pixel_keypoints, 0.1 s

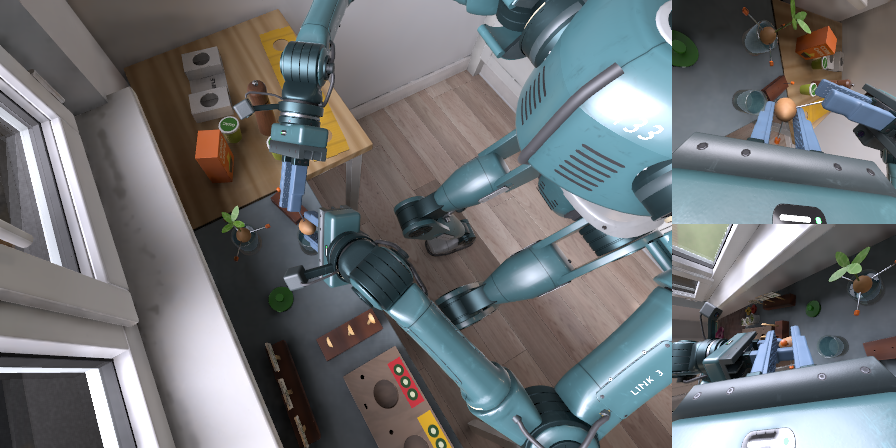R -73 -36 578, -14 97 21, -53 -25 81, 21. L -41 4 611, -46 -30 84, 3 -95 -32, 27. Base. Camera 717, -2 -38 -92

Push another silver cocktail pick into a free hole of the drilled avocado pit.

R461351496460468499449461499 L509540500475493507475510493 B500500500
